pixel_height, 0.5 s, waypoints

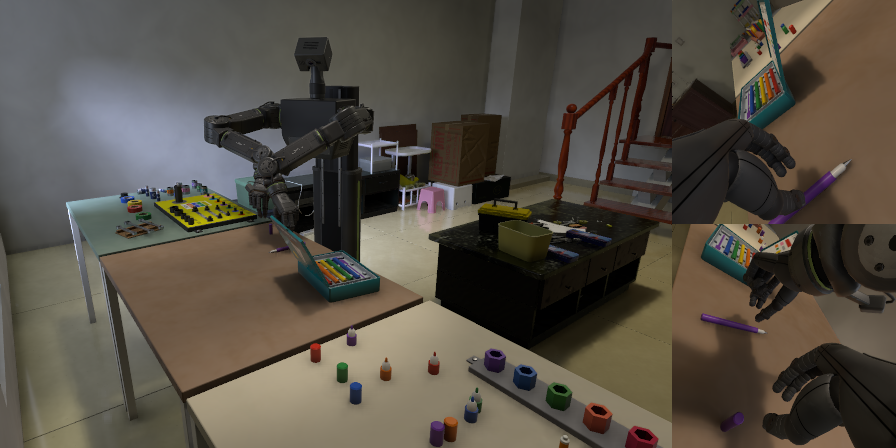R -243 438 1455, 0 100 -5, -9 -5 -99, 21, tips 13 23 105, 19 56 106, 5 56 105, -8 34 56, -18 33 50. L -162 455 1315, 0 100 0, -59 0 81, 22, tips 12 -22 105, 20 -57 106, 6 -56 105, -8 -33 55, -18 -33 50. Base. Camera 517, 0 31 95, 100 0 0

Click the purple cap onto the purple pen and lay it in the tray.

R269212077506499500499t500500500m500500500r500500500l500500500 L283231061500499501499t500500500i500500500m500500500r500500500l500500500 B500500500
